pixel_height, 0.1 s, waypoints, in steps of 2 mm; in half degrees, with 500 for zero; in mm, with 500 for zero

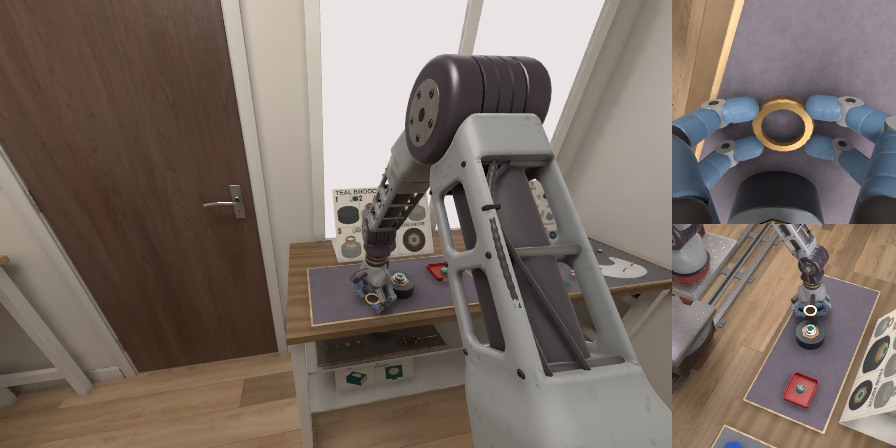R 114 522 535, 0 100 0, -60 1 80, 34, tips 18 -26 130, 18 24 130, -18 25 130, -18 -26 130. Camera 1332, 0 43 90, 100 0 0

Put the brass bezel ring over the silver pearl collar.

R372291423500501500485t500504498i500490496m500490496r500511496
